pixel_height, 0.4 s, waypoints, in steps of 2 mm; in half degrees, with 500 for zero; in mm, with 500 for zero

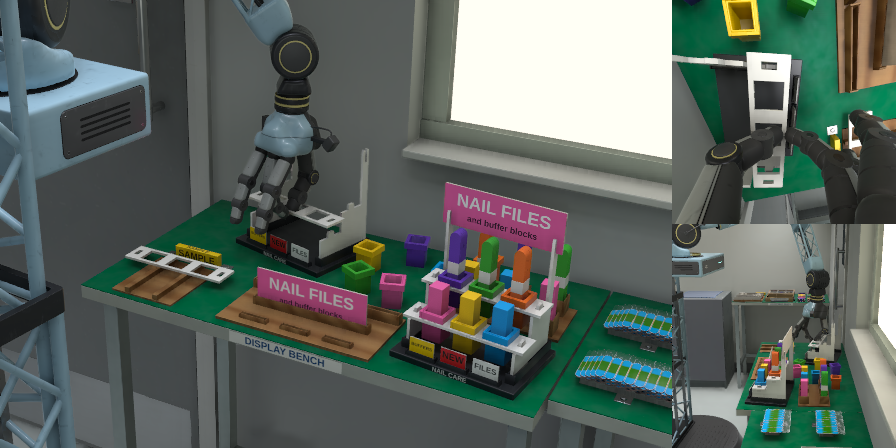R -68 727 1708, -3 100 -4, -66 -5 -75, 0, tips 0 -13 175, 30 94 177, 0 10 177, -30 95 176. Camera 1605, 1 41 91, 100 -2 0

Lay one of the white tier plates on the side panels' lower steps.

R286212431501501500500t500513495i500500500m500481491r500500500
